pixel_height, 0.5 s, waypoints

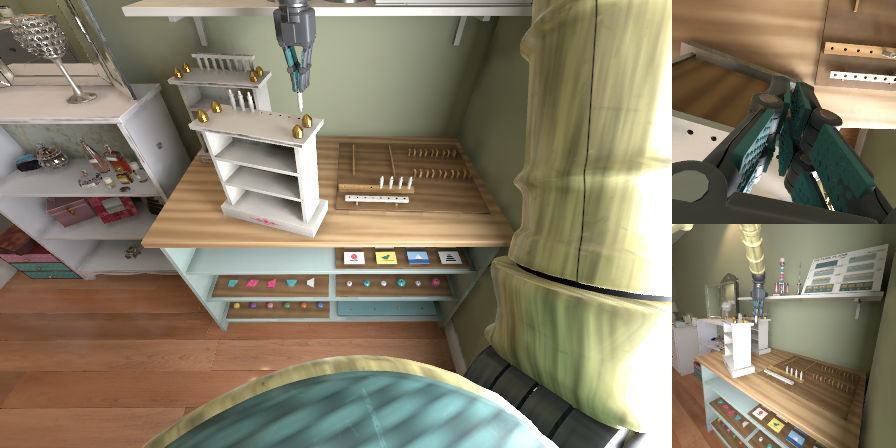R -90 251 736, 0 100 -1, 97 -1 -25, 4. Base. Camera 615, 0 73 69, 100 0 0

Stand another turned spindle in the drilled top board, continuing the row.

R259073392501506501496
